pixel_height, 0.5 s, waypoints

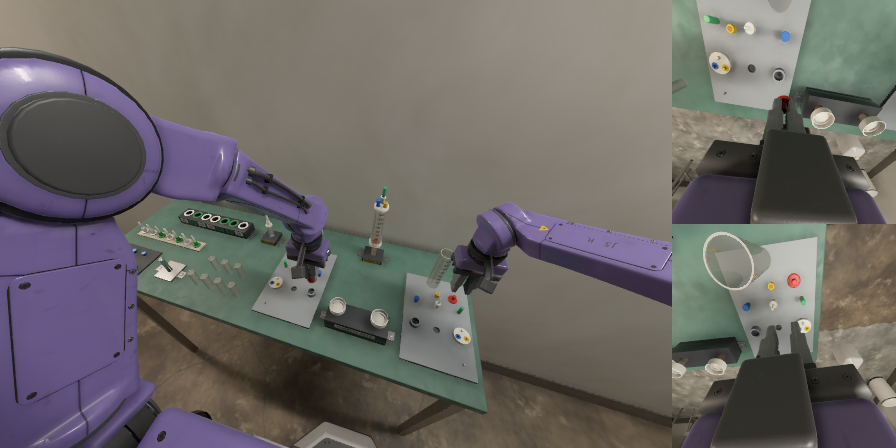R 317 502 310, -1 100 0, 97 1 -23, 21. L -66 504 350, 0 100 1, 96 1 -30, 9. Base. Camera 644, 0 68 73, 100 0 0

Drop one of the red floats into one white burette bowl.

R457292058501497499500 L337298121499500500498 B500500500
